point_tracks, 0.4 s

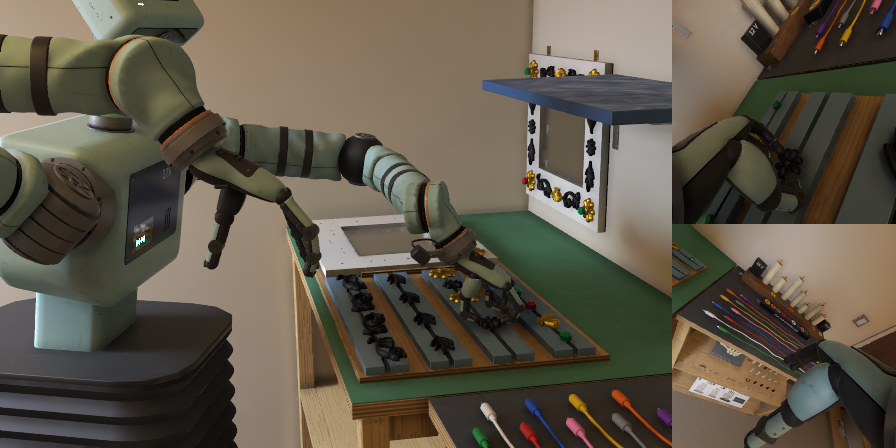R -72 35 819, 3 97 25, 98 2 -21, 81, tips 13 -10 103, 18 89 104, 3 90 105. L 233 152 1284, 3 97 25, -97 -3 24, 17, tips 13 -19 91, 14 -60 92, 5 -38 53. Base. Camera 495, -3 -97 -24
0: (252.9, 135.9, 0.790)
1: (210.3, 258.3, 0.830)
2: (310.6, 261.4, 0.809)
3: (0.013, -0.010, 0.103)
4: (0.018, 0.089, 0.104)
5: (0.003, 0.090, 0.105)
10: (490.6, 247.4, 1.254)
11: (476.8, 323.1, 1.289)
12: (501.9, 324.7, 1.280)
13: (0.013, -0.019, 0.091)
14: (0.014, -0.060, 0.092)
15: (0.005, -0.038, 0.053)
base: (0.000, 0.000, 0.000)

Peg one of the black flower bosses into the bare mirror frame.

0: (252.6, 135.9, 0.790)
1: (210.1, 258.4, 0.830)
2: (310.5, 261.4, 0.809)
10: (477.2, 214.1, 1.296)
11: (469.1, 288.7, 1.328)
12: (483.7, 289.2, 1.324)
13: (0.014, -0.026, 0.088)
14: (0.015, -0.053, 0.089)
